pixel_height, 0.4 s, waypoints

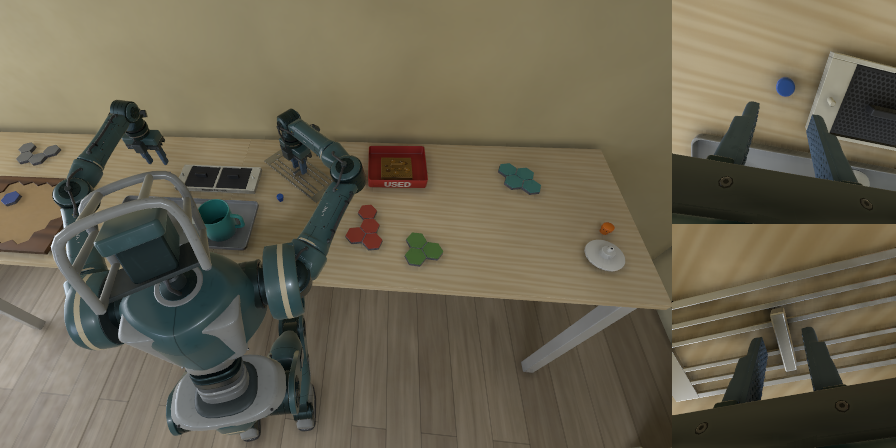R -176 926 911, 2 100 3, 70 0 -71, 34. L -661 857 901, 0 100 3, 99 1 -10, 46. Base. Camera 954, -4 81 58, 100 5 0

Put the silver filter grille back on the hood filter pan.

R299168020500500500466 L156159097
